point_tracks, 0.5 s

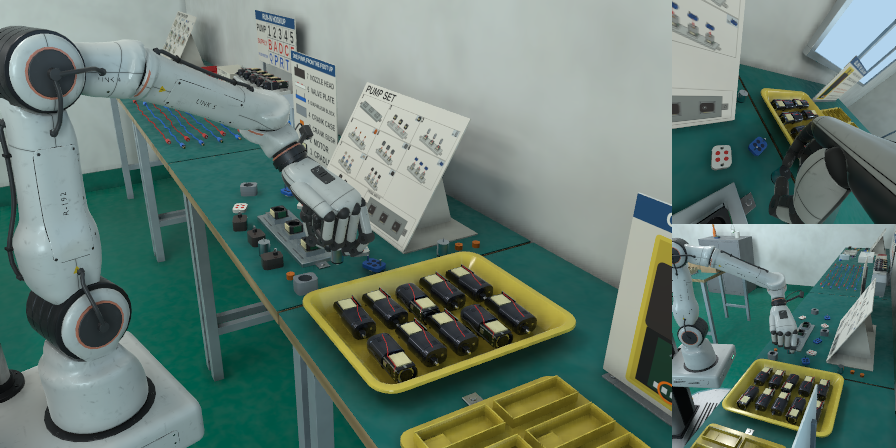R 2 59 1156, 2 91 41, 86 19 -47, 7, tips 25 46 154, 25 86 156, 9 62 91, -14 59 81, -31 58 74. Base. Camera 585, -2 -91 -42
0: (334.6, 195.2, 1.107)
1: (329.9, 252.5, 1.162)
2: (342.0, 255.5, 1.149)
3: (0.025, 0.046, 0.154)
4: (0.025, 0.086, 0.156)
5: (0.009, 0.062, 0.091)
6: (-0.014, 0.059, 0.081)
7: (-0.031, 0.058, 0.074)
base: (0.000, 0.000, 0.000)

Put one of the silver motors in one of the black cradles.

0: (315.4, 171.7, 1.159)
1: (313.7, 229.3, 1.207)
2: (323.5, 229.8, 1.202)
3: (0.026, 0.055, 0.151)
4: (0.027, 0.076, 0.152)
5: (0.009, 0.064, 0.089)
6: (-0.015, 0.062, 0.079)
7: (-0.030, 0.059, 0.073)
